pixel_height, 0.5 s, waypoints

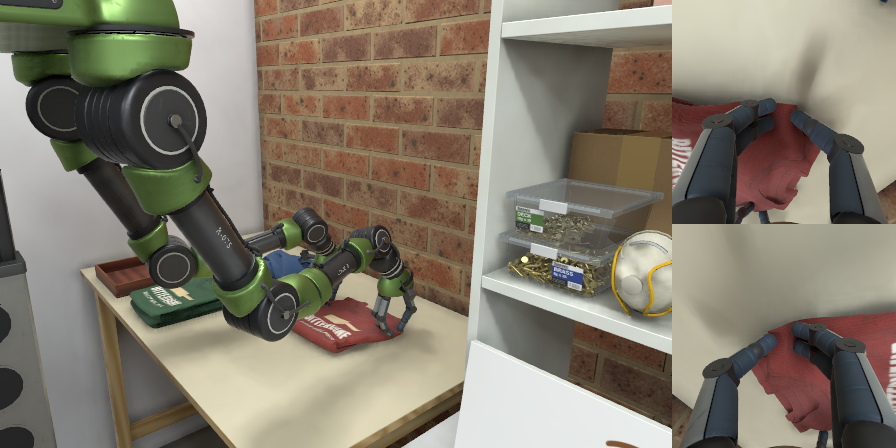R 138 566 1095, 0 100 0, -90 0 -43, 17, tips 0 -17 145, 12 16 147, -12 17 146. L -25 567 1264, 0 100 0, 60 0 80, 16, tips 0 16 146, 12 -17 147, -12 -18 147. Base. Camera 587, 0 27 96, 100 0 0

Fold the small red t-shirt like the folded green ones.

R391328018500501500484t500509500i500491500m500493501 L326300016500500500484t500489499i500510499m500508500 B500501500
